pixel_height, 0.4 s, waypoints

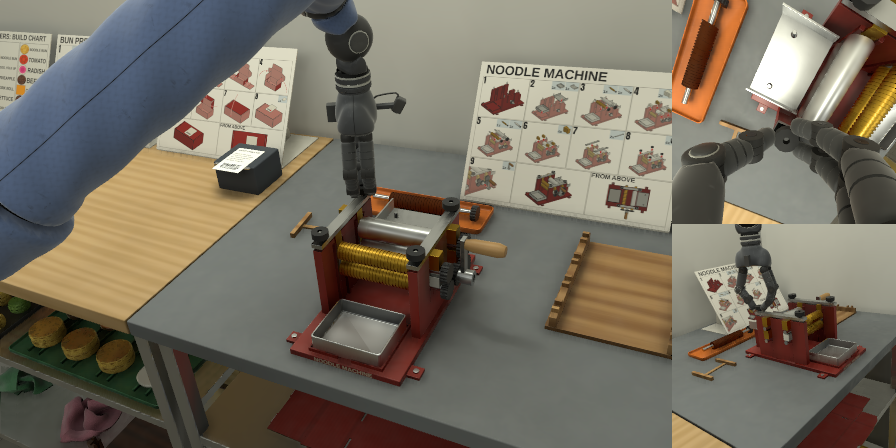R -13 574 1073, 0 100 0, -8 0 -100, 17, tips 0 -21 176, 15 17 177, -15 21 178. Base. Camera 760, -6 52 85, 99 11 0

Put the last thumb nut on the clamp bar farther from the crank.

R363182184500595500485t500511496i500500500m500487495 B500500500
